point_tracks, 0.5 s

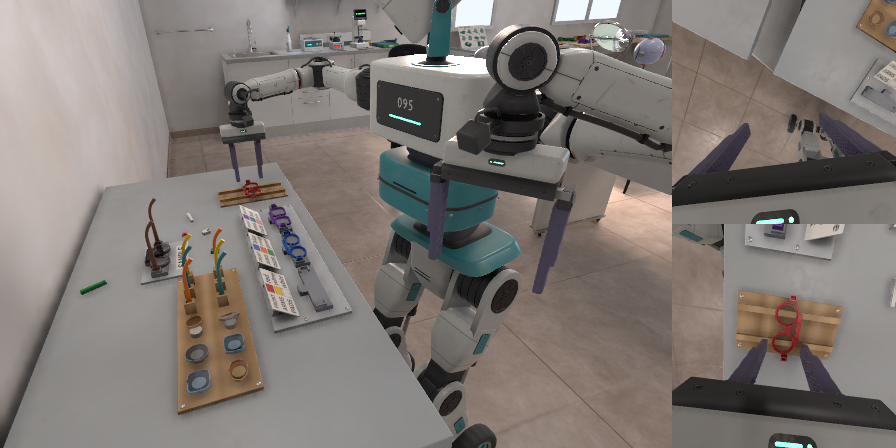R -280 -156 1296, 3 88 48, -94 19 -27, 61. L 200 54 542, 3 88 48, -81 -26 52, 128. Base. Camera 534, -3 -88 -48
0: (242.8, 138.2, 1.239)
1: (260.7, 172.7, 1.307)
2: (235.5, 176.6, 1.285)
10: (497.8, 180.4, 0.484)
11: (431.8, 247.3, 0.580)
12: (542.8, 281.4, 0.503)
base: (0.000, 0.000, 0.000)

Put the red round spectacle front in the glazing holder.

0: (243.7, 145.6, 1.247)
1: (261.5, 179.4, 1.316)
2: (236.4, 183.4, 1.294)
10: (497.7, 180.4, 0.484)
11: (431.7, 247.3, 0.580)
12: (542.7, 281.4, 0.503)
